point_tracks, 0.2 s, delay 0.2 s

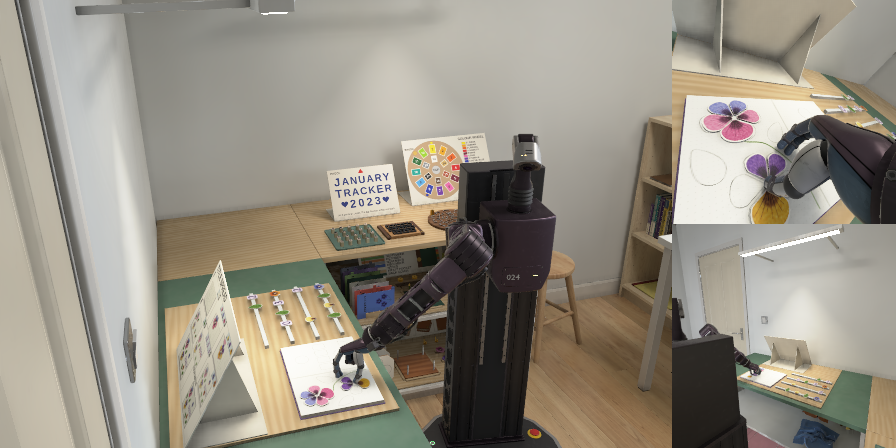R 30 394 1600, -13 97 18, -84 -21 51, 37, tips 13 15 105, 20 65 105, 6 65 105, -8 35 53, -18 33 48. Base. Camera 1819, -3 -92 -39
0: (353.0, 331.6, 1.578)
1: (356.0, 378.9, 1.586)
2: (337.5, 371.6, 1.615)
3: (0.013, 0.015, 0.105)
4: (0.020, 0.065, 0.105)
5: (0.006, 0.065, 0.105)
6: (-0.008, 0.035, 0.053)
7: (-0.018, 0.033, 0.048)
base: (0.000, 0.000, 0.000)

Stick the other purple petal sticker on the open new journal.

0: (353.1, 329.6, 1.576)
1: (357.0, 377.3, 1.582)
2: (336.8, 369.5, 1.613)
3: (0.013, 0.010, 0.105)
5: (0.005, 0.065, 0.105)
6: (-0.008, 0.035, 0.052)
